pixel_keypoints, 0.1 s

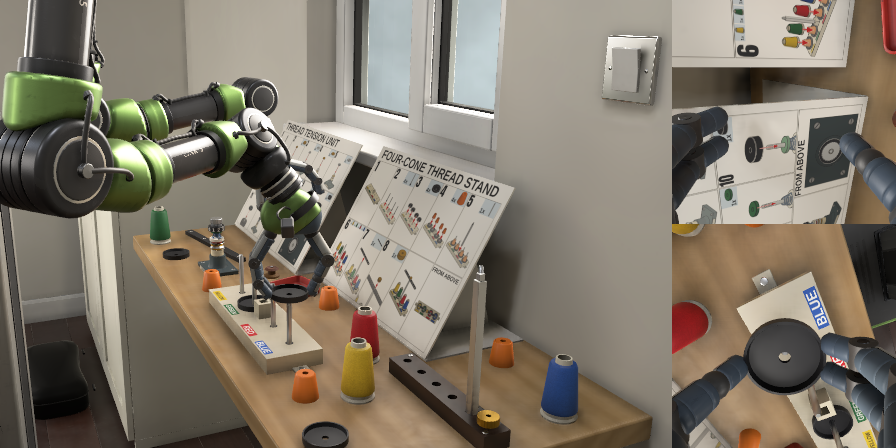R -71 96 1128, -3 96 26, -100 -1 -9, 51, tips 0 -34 145, 12 34 147, -12 33 146. L -76 -43 1503, 60 68 42, -72 68 -8, 81, tips 0 50 146, 12 -48 147, -12 -48 147. Base. Camera 513, 1 -96 -27

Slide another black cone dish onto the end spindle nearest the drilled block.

R454484501471597501435596502t500518496i500486498m500487498 L425404500443493500481440500t500500500i500500500m500500500 B500500500
